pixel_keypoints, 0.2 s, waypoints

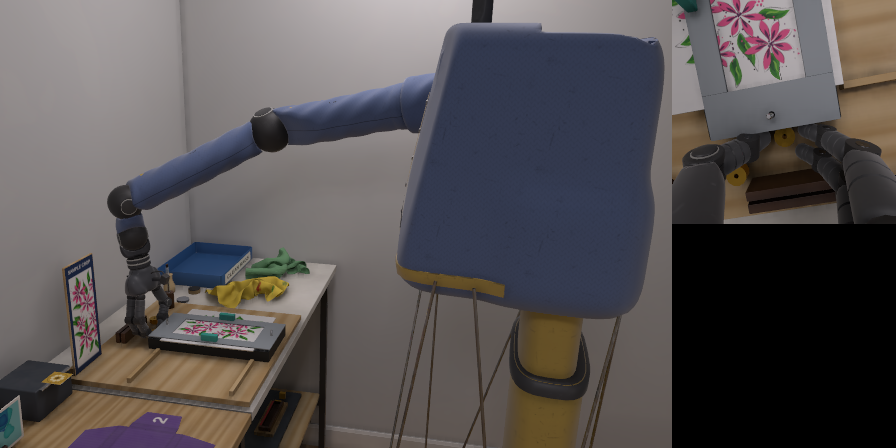R -499 284 1645, 14 96 24, -42 28 -86, 33, tips 0 -29 176, 15 27 178, -15 26 177. Base. Camera 778, 2 -96 -27

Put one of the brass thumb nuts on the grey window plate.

R310593501325648498314659503t500503501i500495500m500497501
